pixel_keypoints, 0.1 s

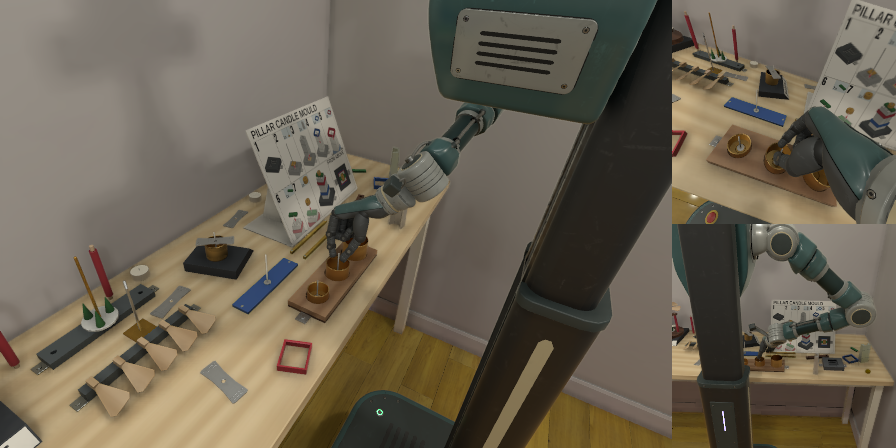R 5 59 755, -30 93 22, -85 -36 38, 1, tips 15 35 124, 16 58 125, 7 43 70, -10 41 63, -21 39 57. Base. Camera 530, 5 -83 -55

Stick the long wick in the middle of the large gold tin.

R520457500507545498496537501t500498500i499503500m500500501r500500502l500500502
